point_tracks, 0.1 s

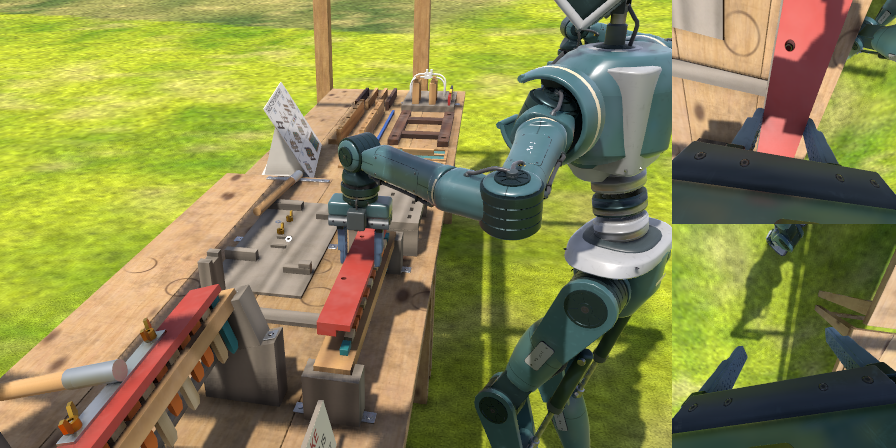R 636 -329 1678, 4 90 42, -99 9 -10, 110. L 47 64 1139, 3 90 43, 97 7 -22, 54. Base. Camera 703, -3 -90 -43
0: (569.1, 60.7, 1.627)
1: (585.7, 103.1, 1.685)
2: (541.2, 106.3, 1.671)
10: (359.3, 198.1, 1.088)
11: (379.2, 258.3, 1.131)
12: (340.9, 255.0, 1.147)
base: (0.000, 0.000, 0.000)

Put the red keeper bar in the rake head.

0: (569.2, 60.7, 1.627)
1: (585.8, 103.1, 1.685)
2: (541.3, 106.3, 1.671)
10: (359.4, 199.1, 1.089)
11: (376.7, 259.1, 1.133)
12: (343.3, 256.1, 1.147)
